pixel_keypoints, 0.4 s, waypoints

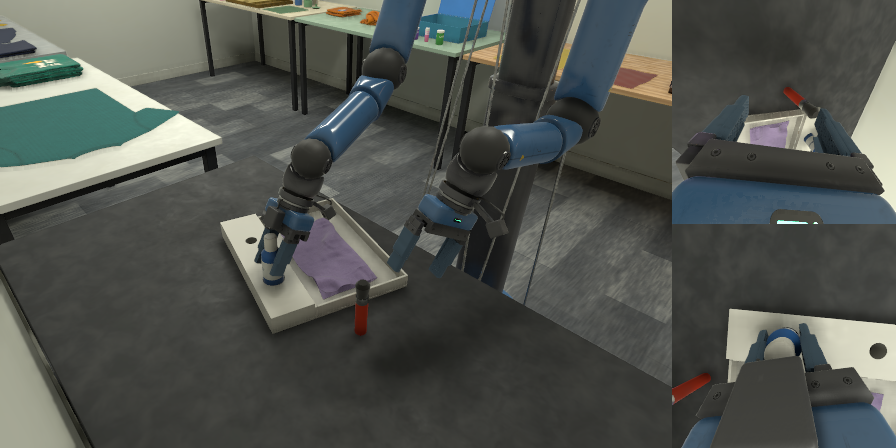R -131 79 907, -38 90 20, -67 -42 61, 43. L 142 72 797, -41 85 34, -80 -16 -58, 94. Base. Camera 1434, 1 -83 -56

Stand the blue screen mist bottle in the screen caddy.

R455476502448575491421542512 L614472500 B500500500
